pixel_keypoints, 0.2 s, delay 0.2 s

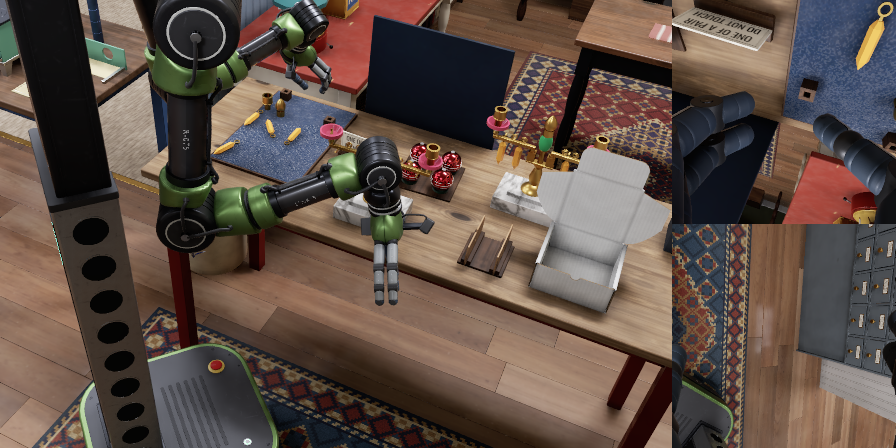R 98 119 1331, 6 100 4, -17 5 -98, 126, tips 0 -75 146, 12 74 147, -12 74 147. L -59 -362 1936, 31 54 78, -89 -11 43, 38, tips 0 28 146, 12 -27 146, -12 -27 146. Base. Camera 1221, 5 -75 -66

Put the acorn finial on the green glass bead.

R549498500t500500500i500500500m500500500 L441242555446294548462281562t500500500i500500500m500500500 B500500500
